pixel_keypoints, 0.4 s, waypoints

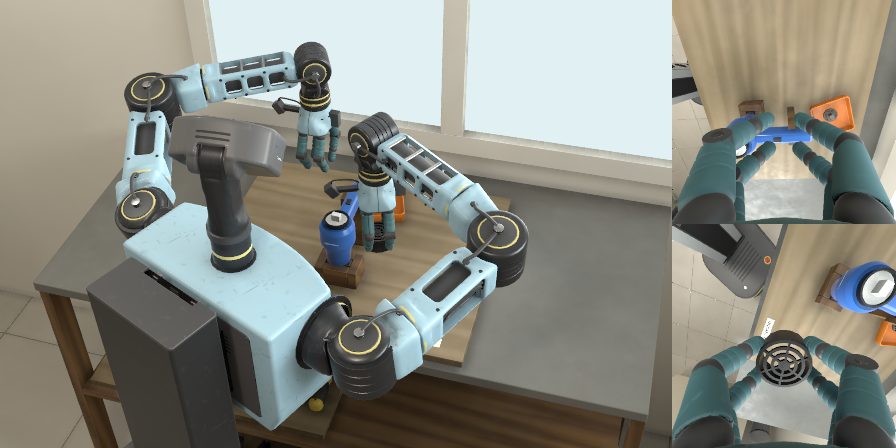R 77 19 1800, 6 76 65, -7 -65 76, 39, tips 19 -27 130, 19 28 131, -19 28 131, -19 -28 131. L -33 -131 1980, 5 76 64, 37 -61 70, 19, tips 19 17 131, 19 -18 131, -19 -17 131, -19 18 131. Base. Camera 1444, -5 -75 -66

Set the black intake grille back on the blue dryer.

R501401541505485543504464536t498523493i503462483m503461481r503539481 L460285535467351533461364536t500500500i500500500m500499500r500500500 B500500500
